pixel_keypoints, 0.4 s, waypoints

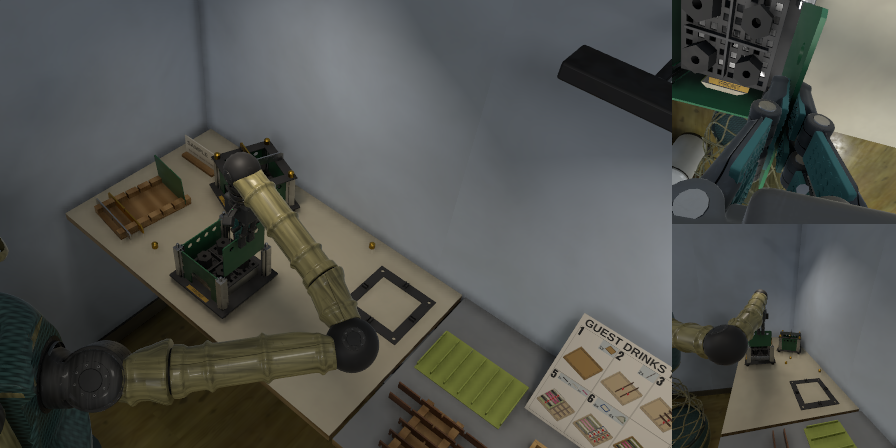R -238 34 1757, -8 69 72, 76 51 -41, 3. Base. Camera 2332, 8 -69 -72

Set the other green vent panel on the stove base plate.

R407493526406539524410543526 B500500500
